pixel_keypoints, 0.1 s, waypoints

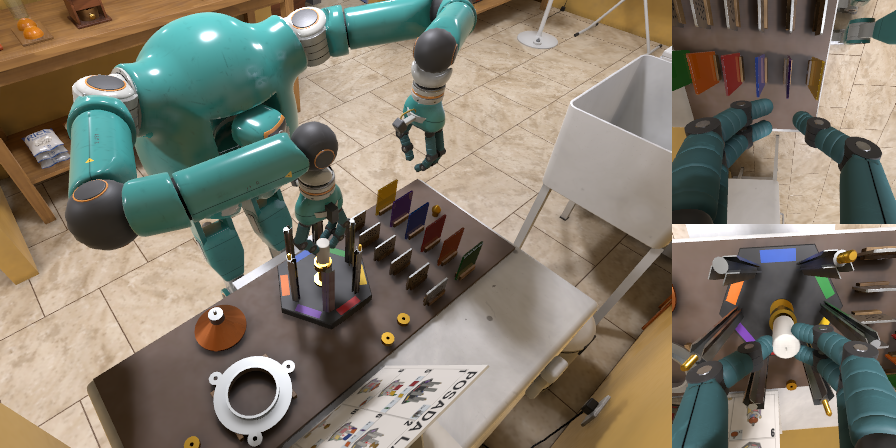R -27 36 816, 3 65 76, 77 -50 40, 15, tips 0 -17 145, 12 15 146, -12 16 146. L 169 -138 906, 0 67 74, -64 -57 51, 18, tips 0 17 145, 12 -18 146, -12 -19 146. Base. Camera 777, 0 -67 -74

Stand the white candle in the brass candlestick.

R481466507481534510489526503t500529484i500478489m500476489 L587328500573395498584407502t500497499i500504499m500504499 B500500500
